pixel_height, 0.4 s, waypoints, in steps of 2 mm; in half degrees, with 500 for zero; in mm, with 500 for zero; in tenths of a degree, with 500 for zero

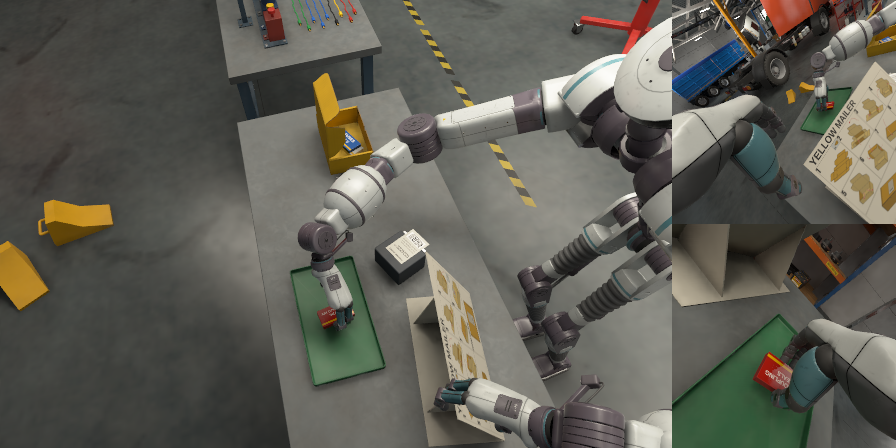R -97 1295 616, -13 99 -7, 40 -1 -92, 49, tips 21 22 153, 30 91 154, 6 92 154. L 192 985 249, -16 98 8, 88 18 -44, 90, tips 21 -3 153, 30 -113 155, 6 -113 154. Base. Camera 2149, -6 81 58, 100 8 0

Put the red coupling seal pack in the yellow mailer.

R337284464500522499485t503536491i499477494m500487496 L474410582500500500501t500500500i500500500m500499500 B500500500
